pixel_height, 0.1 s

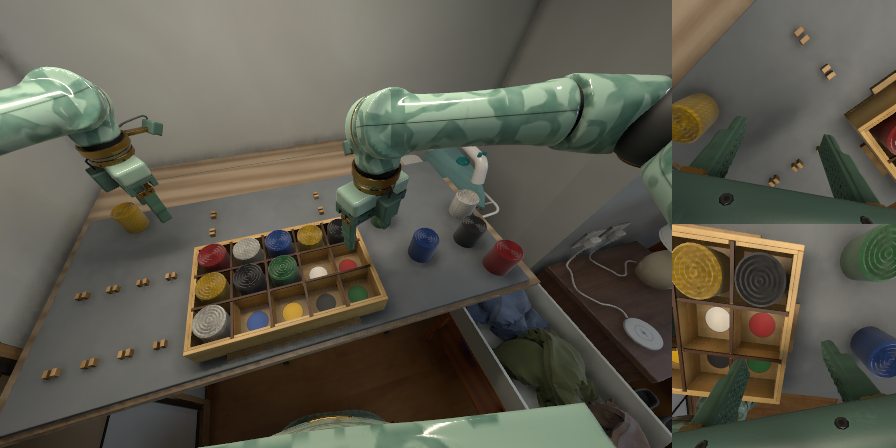R 58 365 290, 0 100 -1, 80 0 60, 72. L -374 367 358, -1 100 -1, 79 0 -61, 72. Base. Camera 492, 0 76 65, 100 0 0

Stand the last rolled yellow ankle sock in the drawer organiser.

R373216120500483501500 L138203118500494500500 B500500500
